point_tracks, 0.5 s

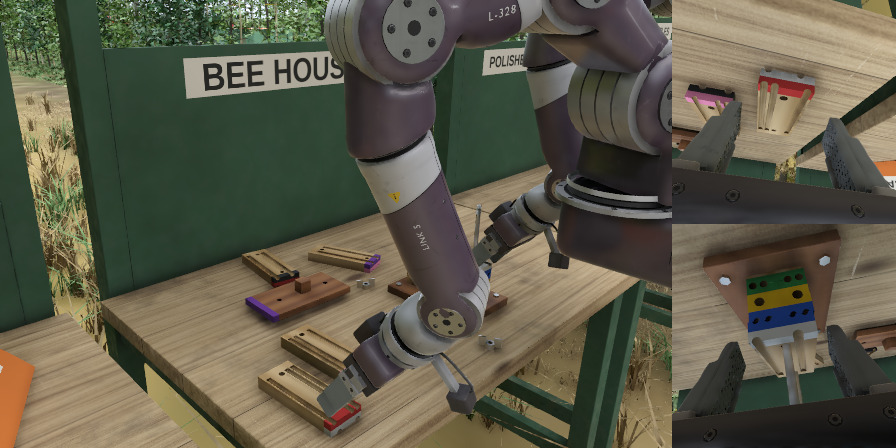R 261 64 1027, -44 58 69, -73 22 -65, 76. L 21 209 728, -44 60 67, -69 25 -68, 75. Base. Camera 514, 0 -94 -34
0: (524.4, 219.7, 0.945)
1: (494.6, 251.9, 1.058)
2: (464.6, 265.8, 0.996)
10: (400.1, 343.7, 0.647)
11: (325.2, 403.7, 0.695)
12: (375.6, 370.7, 0.760)
base: (0.000, 0.000, 0.000)

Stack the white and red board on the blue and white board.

0: (552.1, 194.1, 0.974)
1: (520.5, 231.5, 1.084)
2: (496.8, 245.9, 1.017)
10: (400.8, 343.6, 0.647)
11: (325.7, 403.5, 0.695)
12: (376.1, 370.5, 0.759)
